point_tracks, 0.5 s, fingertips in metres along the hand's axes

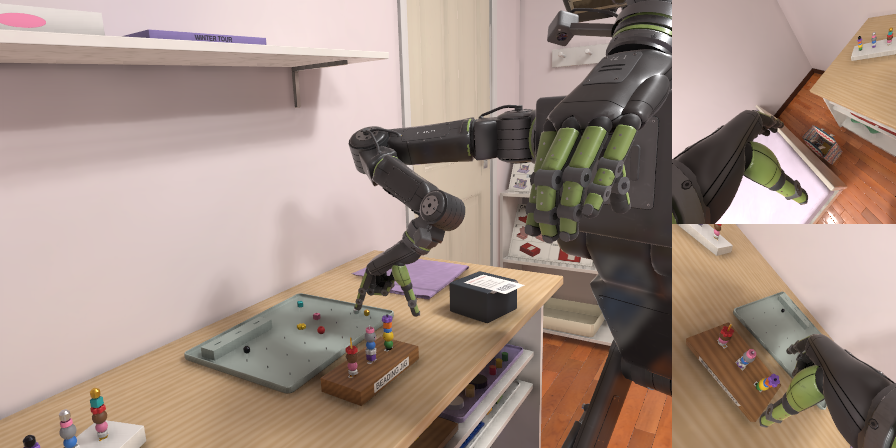R 98 163 1029, 4 97 23, -95 -4 32, 70, tips 16 -11 123, 15 105 124, 6 44 74, -10 40 66, -21 39 60. L 220 -11 467, 7 97 22, 84 -18 51, 96, tips 15 12 123, 21 -106 124, 4 -106 125, -13 -107 122, -28 -104 102. Base. Camera 511, -7 -97 -22
0: (384.4, 247.5, 1.001)
1: (407.9, 308.5, 1.014)
2: (363.0, 304.1, 1.043)
3 thumb: (0.016, -0.011, 0.123)
4 index: (0.015, 0.105, 0.124)
5 middle: (0.006, 0.044, 0.074)
6 ring: (-0.010, 0.040, 0.066)
7 little: (-0.021, 0.039, 0.060)
10: (586.7, 71.2, 0.441)
11: (619.0, 200.6, 0.497)
12: (539.8, 222.3, 0.438)
13 thumb: (0.015, 0.012, 0.123)
14 index: (0.021, -0.106, 0.124)
15 middle: (0.004, -0.106, 0.125)
16 ring: (-0.013, -0.107, 0.122)
17 little: (-0.028, -0.104, 0.102)
base: (0.000, 0.000, 0.000)

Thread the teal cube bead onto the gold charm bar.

0: (379.2, 242.5, 1.012)
1: (396.8, 302.9, 1.027)
2: (364.2, 298.4, 1.055)
3 thumb: (0.015, 0.003, 0.124)
4 index: (0.015, 0.086, 0.125)
7 little: (-0.021, 0.039, 0.059)
10: (587.0, 71.3, 0.440)
11: (619.2, 200.8, 0.496)
12: (540.0, 222.4, 0.438)
